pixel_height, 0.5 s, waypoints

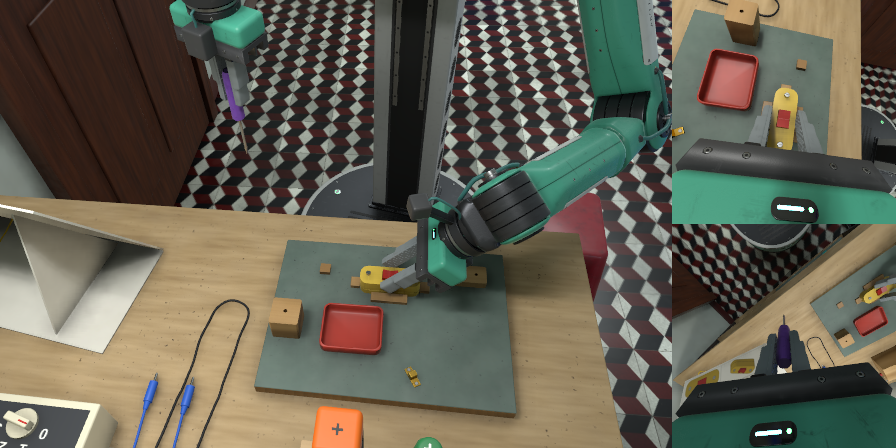R -157 437 604, 0 100 1, 83 0 -55, 16. L 52 649 448, -66 75 8, 12 0 99, 32. Camera 700, -3 77 64, 100 4 0

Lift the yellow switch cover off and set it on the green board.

R233091263500500500484 L398270078500500500468
